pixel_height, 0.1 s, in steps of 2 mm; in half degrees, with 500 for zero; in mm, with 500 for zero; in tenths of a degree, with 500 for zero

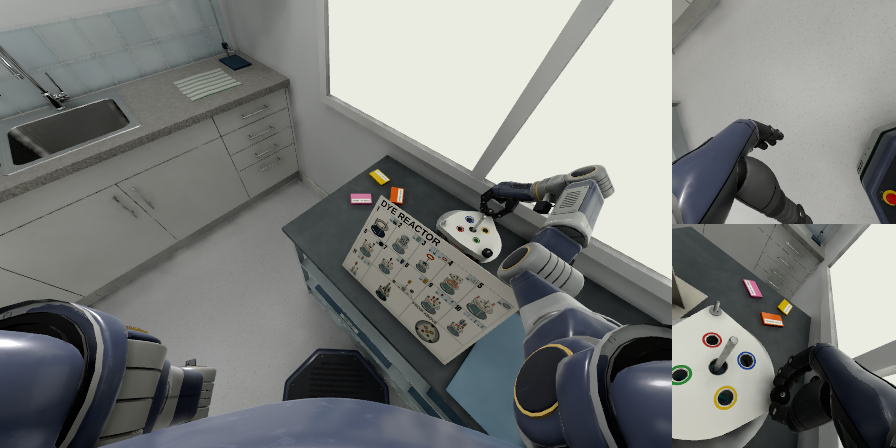R 500 589 457, 0 100 0, -60 0 80, 20, tips 15 29 125, 24 63 126, 6 65 126, -10 40 66, -22 39 59. L -467 975 -58, 43 81 -40, 71 -57 -41, 96, tips 15 12 123, 21 -106 124, 4 -106 125, -13 -107 122, -28 -104 102. Base. Camera 1570, 0 82 57, 100 0 0

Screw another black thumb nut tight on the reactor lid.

R489211490500510500481t505542477i496479490m499480489r500500497l501501498 L195403297 B500500500
